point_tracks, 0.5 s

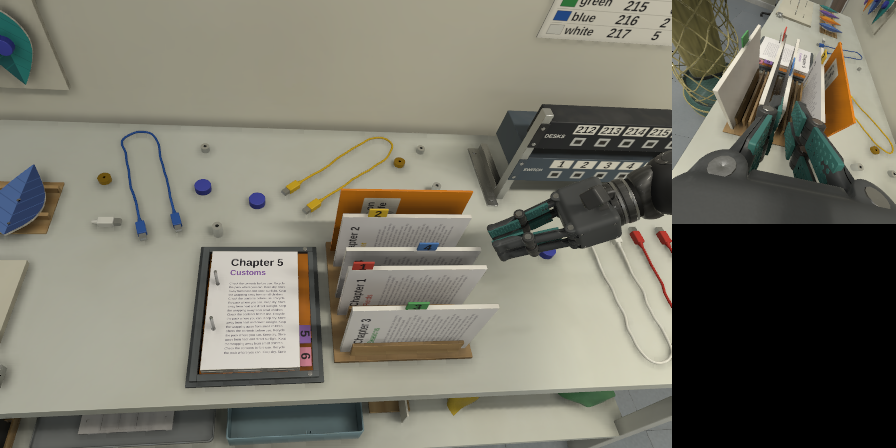R 256 25 701, -87 35 36, -8 -81 59, 15. Camera 1522, 11 -59 -80
0: (588.7, 211.2, 0.658)
1: (507.7, 249.1, 0.690)
2: (500.9, 230.0, 0.711)

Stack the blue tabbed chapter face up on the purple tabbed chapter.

0: (572.6, 216.9, 0.666)
1: (493.4, 254.1, 0.699)
2: (487.0, 235.1, 0.719)
